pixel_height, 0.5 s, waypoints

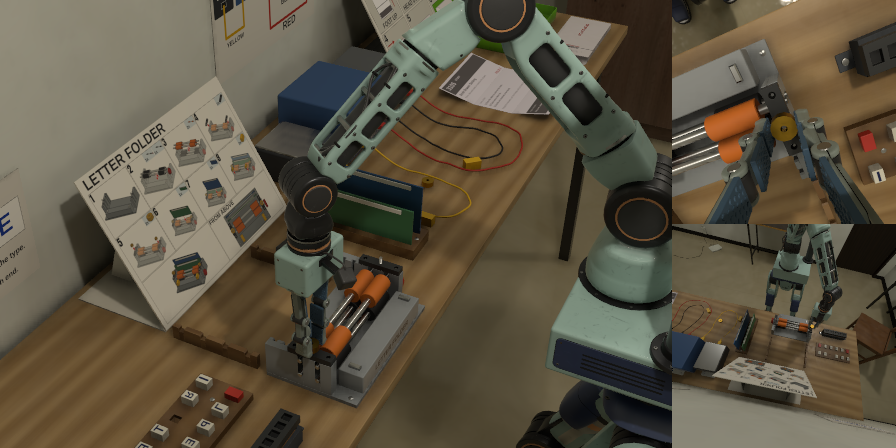R -41 1042 1146, 0 100 -1, -56 -1 -83, 24. Base. Camera 1150, 0 58 81, 100 0 0

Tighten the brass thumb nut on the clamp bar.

R310337108501629500476 B500500500
